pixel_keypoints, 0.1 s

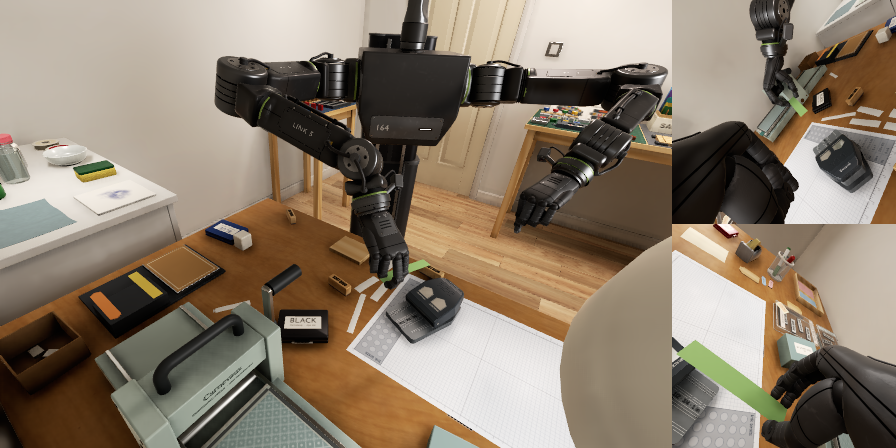R 86 90 557, -4 85 53, 44 49 -75, 19, tips 13 23 104, 20 54 105, 6 54 105, -8 34 54, -18 33 49. L 354 8 615, -20 88 44, 85 -7 53, 0, tips 18 -37 67, 15 -40 105, 5 -37 63, -9 -34 55, -19 -32 50. Base. Camera 520, 4 -85 -53

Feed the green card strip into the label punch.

R558493503543571499553589507t500502500i500499500m500498499r500500501l500500500 L712417500t500500500i500500500m500500500r500500500l500500501 B500500500
